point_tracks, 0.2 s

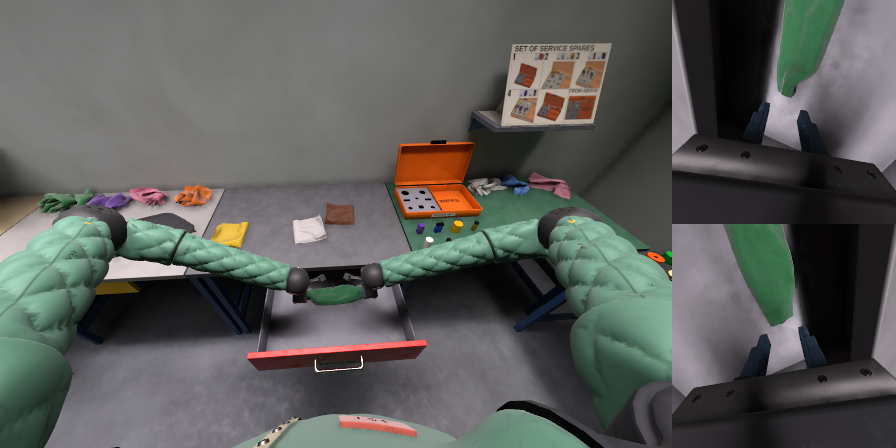R 122 264 932, -2 43 90, -6 -90 43, 40. L -136 276 918, -3 43 90, 7 90 -43, 40. Base. Head -5 44. Camera 1579, 0 -71 -70
0: (368.9, 280.6, 0.824)
1: (365.1, 293.9, 0.919)
2: (363.4, 279.1, 0.945)
10: (298.2, 284.9, 0.810)
11: (301.8, 297.9, 0.905)
12: (301.7, 282.9, 0.931)
base: (0.000, 0.000, 0.000)
head: (-0.087, 0.767)

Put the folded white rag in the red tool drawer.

0: (369.6, 280.2, 0.815)
1: (365.8, 293.8, 0.910)
2: (364.0, 278.8, 0.936)
10: (297.7, 284.6, 0.802)
11: (301.3, 297.7, 0.897)
12: (301.3, 282.6, 0.923)
head: (-0.090, 0.769)
